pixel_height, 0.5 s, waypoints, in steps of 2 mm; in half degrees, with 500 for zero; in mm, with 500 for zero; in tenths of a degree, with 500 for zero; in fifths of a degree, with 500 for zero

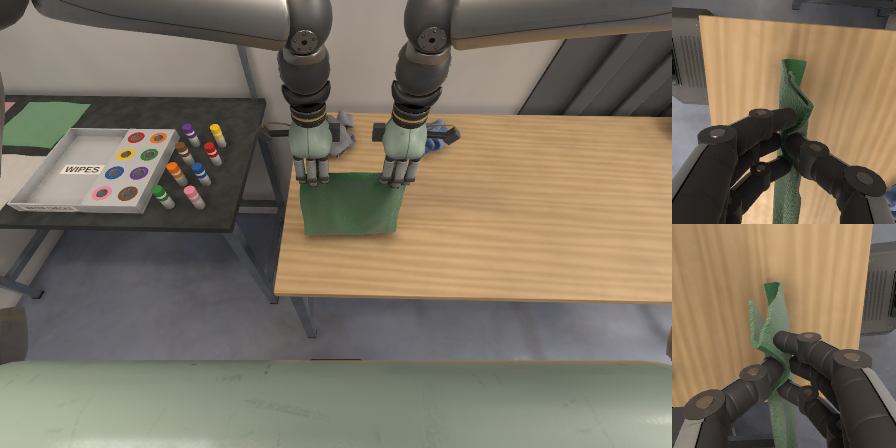R 123 442 402, 0 100 0, -2 0 -100, 3, tips 0 -10 145, 23 1 145, 0 11 147, -23 0 146. L -46 443 405, 0 100 -1, 3 1 100, 1, tips 0 10 144, 23 0 144, 0 -9 147, -23 1 145. Base. Head 0 57. Camera 1498, 0 84 54, 100 0 0

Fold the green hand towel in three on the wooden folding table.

R391199511500500500497t500511495i500498499m500492497r500496498 L314198510500500500499t500491496i500500500m500508497r500503498 B500500500
